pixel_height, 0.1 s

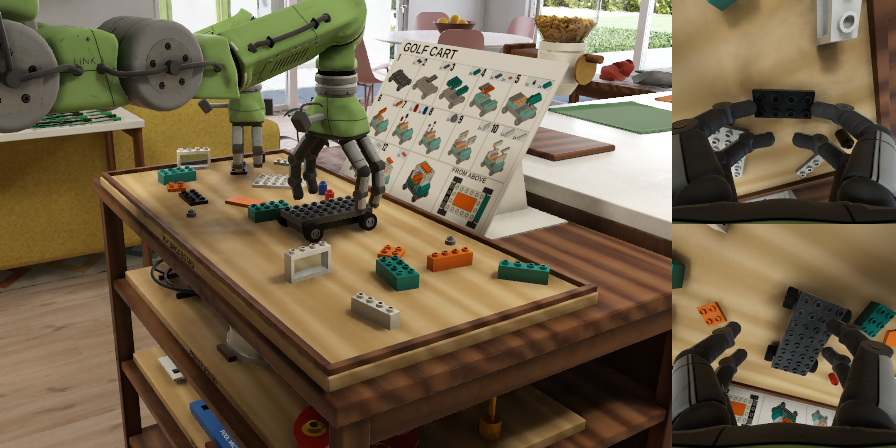R 3 322 1035, 0 100 1, -81 0 58, 95, tips 18 -56 147, 18 55 147, -18 55 147, -18 -55 147. L -166 376 1383, 0 100 0, -10 0 100, 54, tips 18 34 133, 18 -36 133, -18 -18 129, -18 18 129. Base. Camera 404, 0 34 94, 100 -1 0

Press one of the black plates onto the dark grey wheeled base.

R342199083499450501504t500499500i500501500m500502500r500498500 L250155053500499500485t500494496i500512496m500503499r500497499 B500500500
